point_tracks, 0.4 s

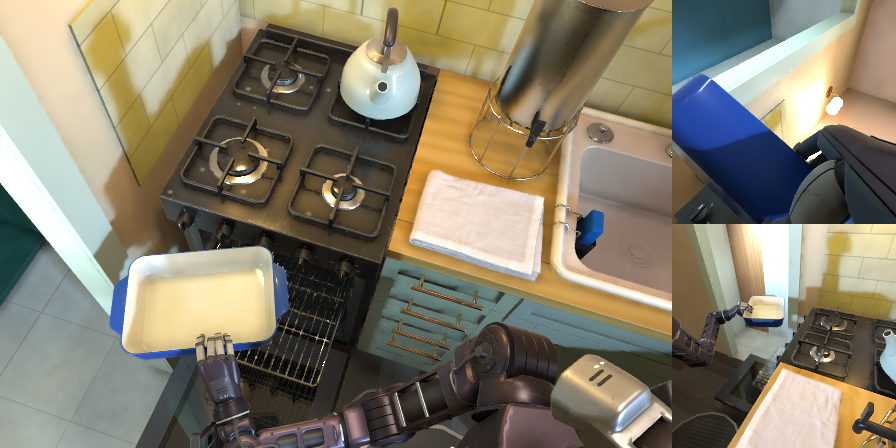R -239 222 972, -29 -56 77, -16 -77 -62, 27, tips 12 6 104, 17 54 105, 3 36 100, -10 45 102, -24 50 92. Camera 1869, 7 -52 -85
0: (213.8, 395.1, 0.880)
1: (210.3, 350.0, 0.987)
2: (202.5, 334.3, 0.958)
3: (0.012, 0.006, 0.104)
4: (0.017, 0.054, 0.105)
5: (0.003, 0.036, 0.100)
6: (-0.010, 0.045, 0.102)
7: (-0.024, 0.050, 0.092)

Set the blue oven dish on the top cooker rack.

0: (217.0, 402.3, 0.912)
1: (211.6, 353.4, 1.012)
2: (206.5, 343.8, 0.991)
3: (0.010, 0.052, 0.091)
4: (0.017, 0.046, 0.103)
5: (0.004, 0.034, 0.099)
7: (-0.023, 0.047, 0.092)
